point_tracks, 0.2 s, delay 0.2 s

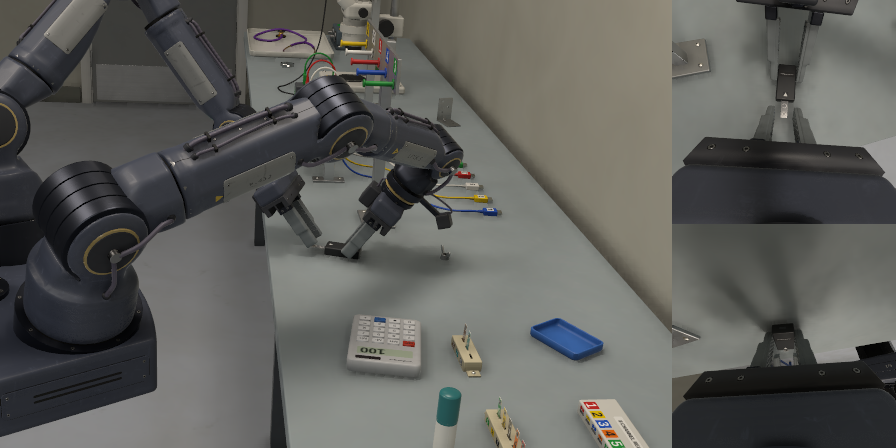R 27 37 1585, -60 69 41, -21 36 -91, 29. L -42 20 1594, 55 81 20, -20 36 -91, 26. Base. Camera 663, 7 -92 -39
0: (394.9, 195.3, 1.535)
1: (353.7, 239.0, 1.607)
2: (348.2, 250.2, 1.562)
10: (270.9, 177.0, 1.570)
11: (307.3, 239.4, 1.573)
12: (313.3, 229.5, 1.615)
base: (0.000, 0.000, 0.000)

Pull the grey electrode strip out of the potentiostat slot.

0: (395.0, 195.3, 1.535)
1: (353.5, 239.6, 1.604)
2: (348.6, 249.4, 1.565)
10: (272.8, 179.1, 1.571)
11: (309.1, 241.5, 1.574)
12: (315.1, 231.4, 1.616)
